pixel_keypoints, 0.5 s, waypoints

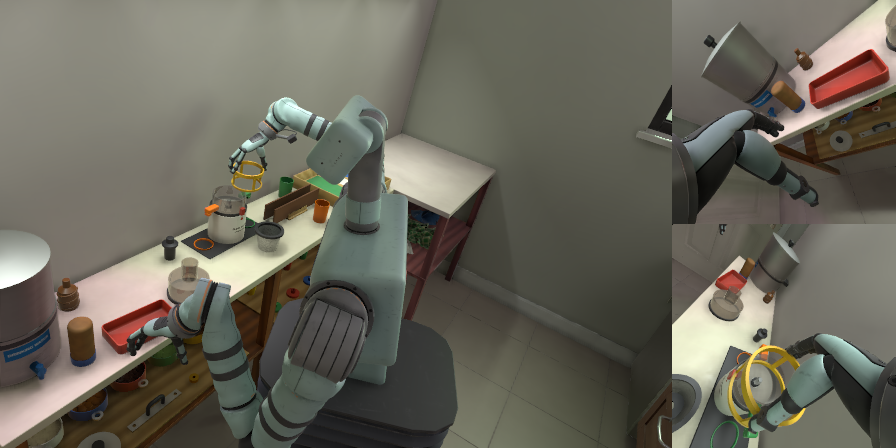R -265 -166 1438, -20 85 49, -83 12 -54, 81, tips 13 -13 102, 18 91 104, 3 89 106. L -349 258 939, -19 84 50, 97 24 -3, 81, tips 13 10 103, 18 -89 104, 3 -89 105. Base. Camera 883, 19 -84 -50

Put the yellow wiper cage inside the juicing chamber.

R400369496409422496382427496t500508501i499492503m500495500 L325624500349701500300683500 B500500500
